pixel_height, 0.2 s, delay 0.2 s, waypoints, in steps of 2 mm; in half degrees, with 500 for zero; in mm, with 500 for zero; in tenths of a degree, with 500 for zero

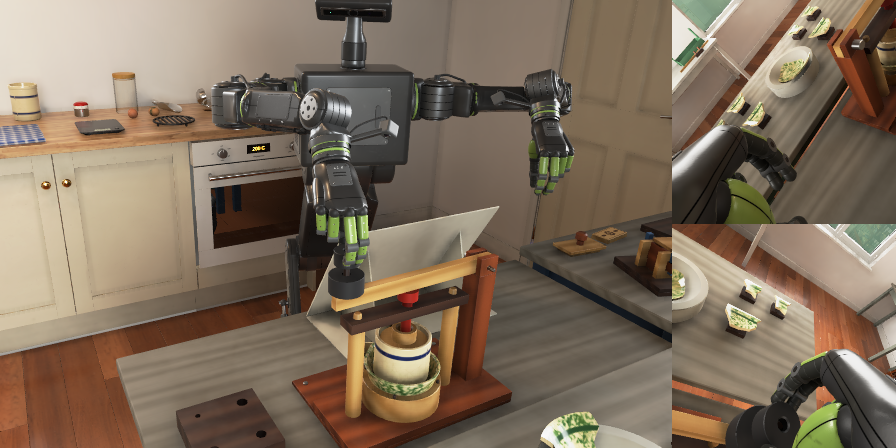R 30 378 827, 1 100 1, 24 0 -97, 34, tips 15 21 124, 24 69 125, 6 70 125, -10 43 56, -22 42 51. L 448 384 1209, -1 100 0, -5 0 100, 32, tips 15 -24 124, 24 -70 125, 7 -71 125, -10 -40 66, -21 -39 59. Base. Camera 1483, 1 37 93, 100 -3 0

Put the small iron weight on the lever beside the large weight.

R347256548500500500485t501520495i499490498m499490497r500500500l501499500 L537184550500500500501t500500500i500499500r500500498l500500500 B501500500
